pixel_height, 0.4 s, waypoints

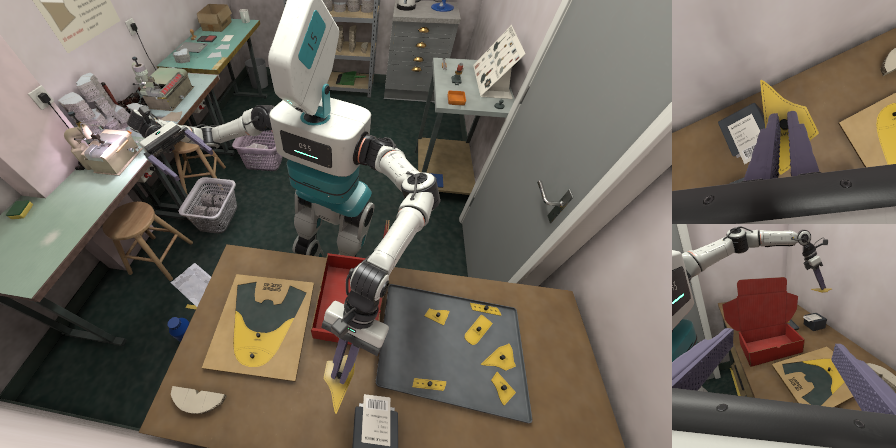R -477 650 770, 78 23 -58, -61 10 -79, 128. L -4 759 162, -23 86 -46, -89 1 46, 11. Base. Camera 1078, -1 79 62, 100 2 0

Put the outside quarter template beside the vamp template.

R192162428 L288345288501474501489 B500500500
